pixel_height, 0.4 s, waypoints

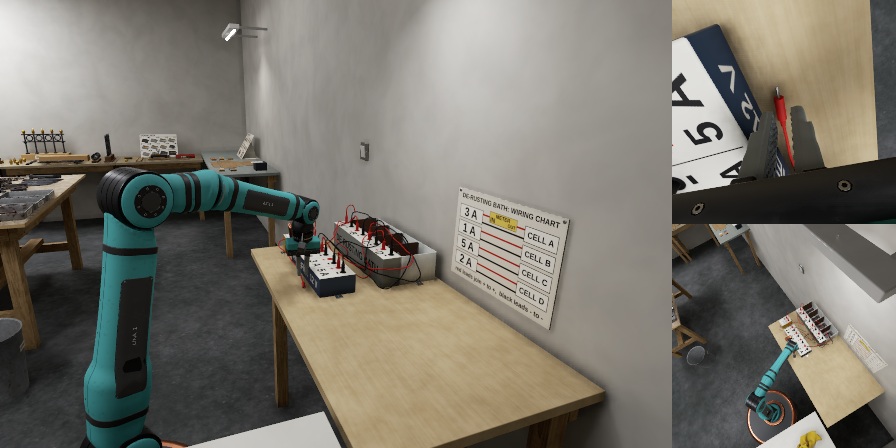R -107 551 1287, -3 99 10, -96 0 -27, 14. Camera 619, 0 28 96, 100 -1 0

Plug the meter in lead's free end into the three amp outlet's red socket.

R304286013500501500495
